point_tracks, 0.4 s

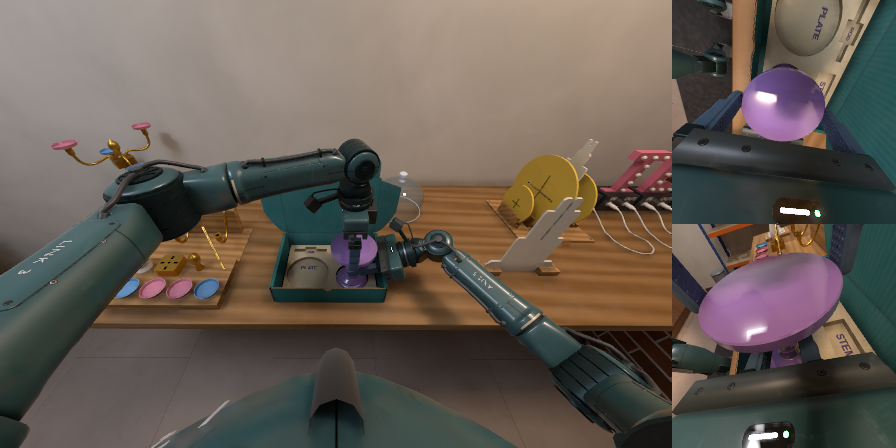R 42 105 572, -93 26 27, 4 -66 75, 32. L 37 49 522, 0 75 66, 0 -66 75, 109. Base. Head 0 41. Camera 525, 0 -75 -66
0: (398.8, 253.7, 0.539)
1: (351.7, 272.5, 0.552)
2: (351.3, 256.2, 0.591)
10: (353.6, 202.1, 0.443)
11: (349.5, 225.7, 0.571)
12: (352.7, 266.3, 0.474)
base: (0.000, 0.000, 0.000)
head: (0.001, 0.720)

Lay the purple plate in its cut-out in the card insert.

0: (398.8, 253.8, 0.539)
1: (351.6, 267.4, 0.564)
2: (351.5, 261.0, 0.579)
10: (353.3, 199.2, 0.437)
11: (349.7, 224.0, 0.563)
12: (352.8, 263.1, 0.471)
